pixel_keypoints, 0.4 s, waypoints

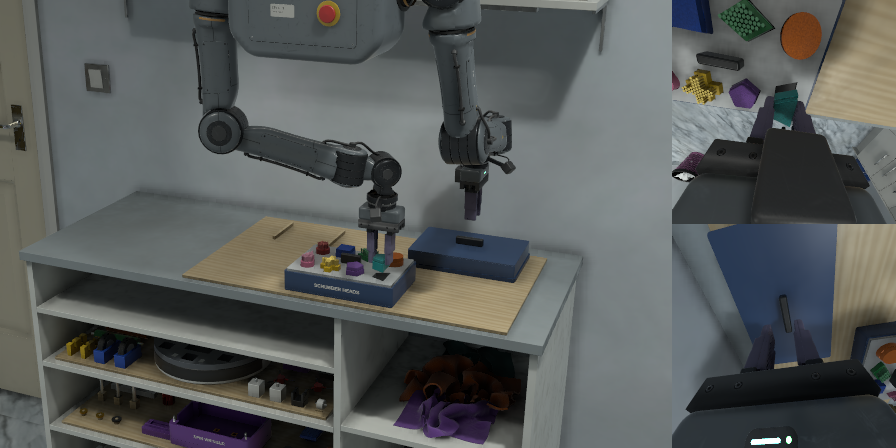R 339 -28 2382, 0 94 34, -38 32 -87, 30. L 102 76 2182, -1 94 34, 92 14 -36, 29. Base. Camera 928, 1 -94 -34

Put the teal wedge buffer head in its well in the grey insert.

R637413500637477500632486500 L545481502547556504539554500
